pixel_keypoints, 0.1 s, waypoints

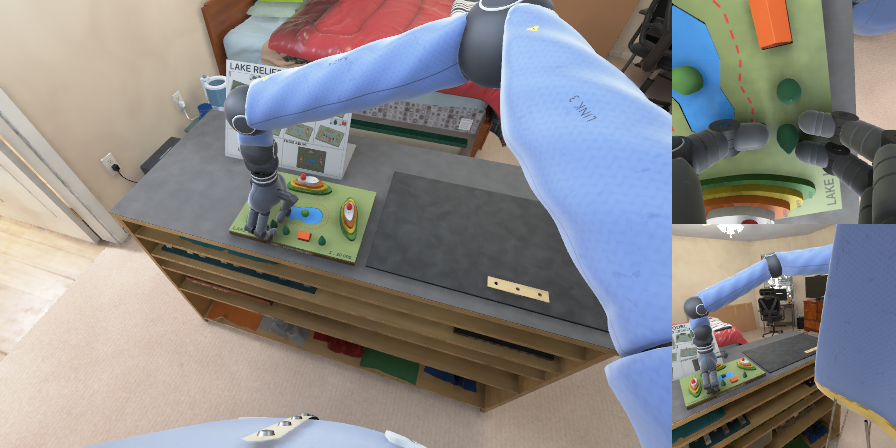R -168 6 879, -2 63 77, -53 65 -54, 24, tips 0 -25 158, 15 22 160, -15 22 160. Base. Camera 716, 0 -62 -78

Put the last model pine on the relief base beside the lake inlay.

R431426427449461451428494420t500479517i500523517m500524517 B500500500
